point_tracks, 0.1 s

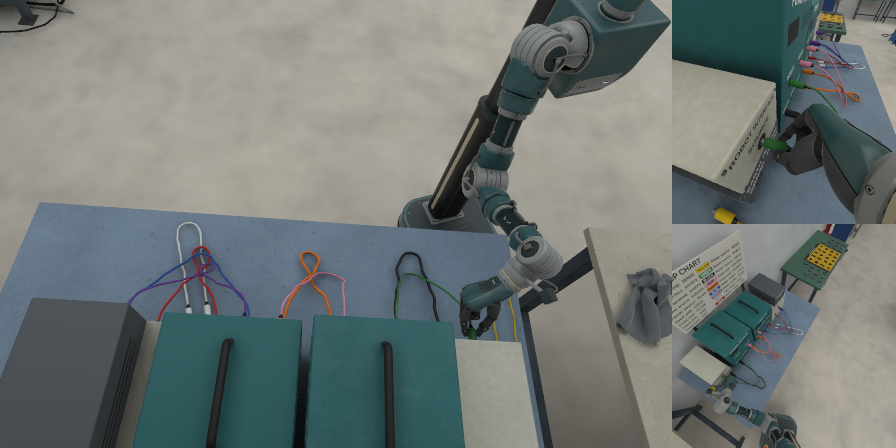R 308 243 989, -8 88 46, -100 -6 -5, 4, tips 15 33 124, 16 59 125, 7 45 62, -10 43 55, -22 42 51. Base. Camera 1108, 8 -48 -87
0: (483.7, 287.3, 0.934)
1: (476.4, 330.7, 0.990)
2: (466.1, 330.2, 0.989)
3: (0.015, 0.033, 0.124)
4: (0.016, 0.059, 0.125)
5: (0.007, 0.045, 0.062)
6: (-0.010, 0.043, 0.055)
7: (-0.022, 0.042, 0.051)
base: (0.000, 0.000, 0.000)

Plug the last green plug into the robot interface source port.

0: (485.2, 290.3, 0.930)
1: (477.2, 333.8, 0.986)
2: (468.5, 333.4, 0.985)
3: (0.020, 0.062, 0.111)
4: (0.022, 0.028, 0.110)
6: (-0.010, 0.044, 0.055)
7: (-0.021, 0.042, 0.051)
base: (0.000, 0.000, -0.001)
